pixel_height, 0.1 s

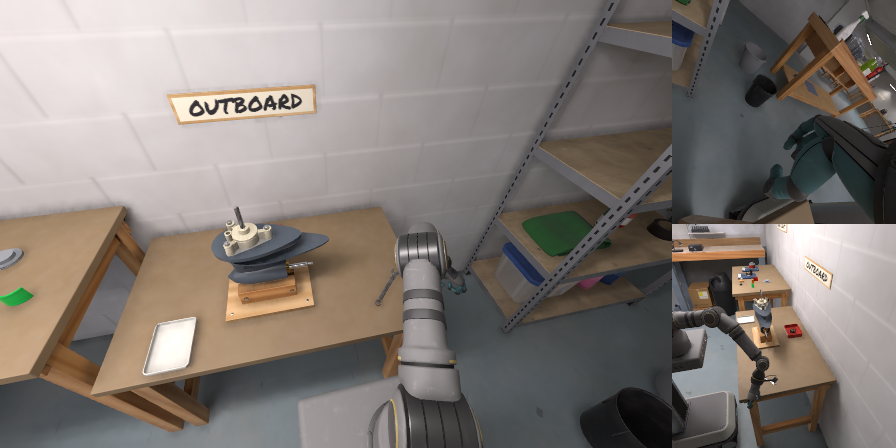R 369 778 491, -1 100 0, 84 0 -54, 15, tips 14 20 90, 14 59 92, 6 37 62. Base. Head -12 44. Camera 817, 0 69 72, 100 0 0

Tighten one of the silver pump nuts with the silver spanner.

R446288039500500500501t500500500i500500500m500500500 B517539501 E500500
